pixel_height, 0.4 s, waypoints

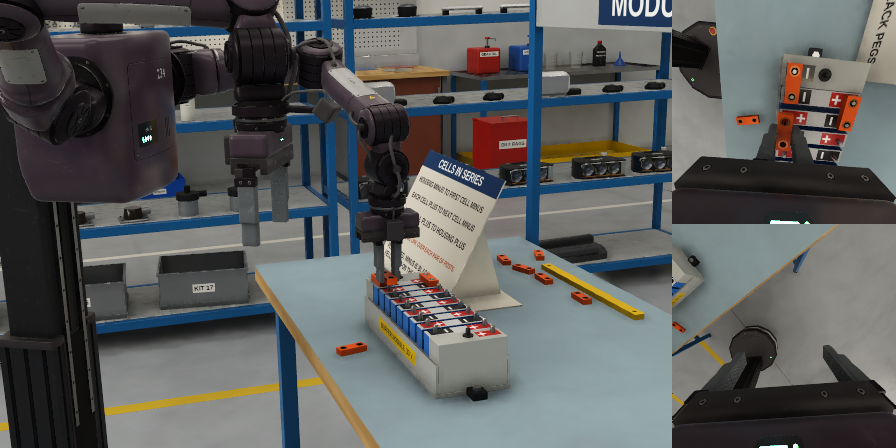R -97 274 1109, 0 100 0, -23 0 -97, 110. L 80 510 1636, -1 100 0, 96 1 28, 19. Base. Camera 638, -1 24 97, 100 3 0

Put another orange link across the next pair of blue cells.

R264222365 L390276124500501499481 B500500500
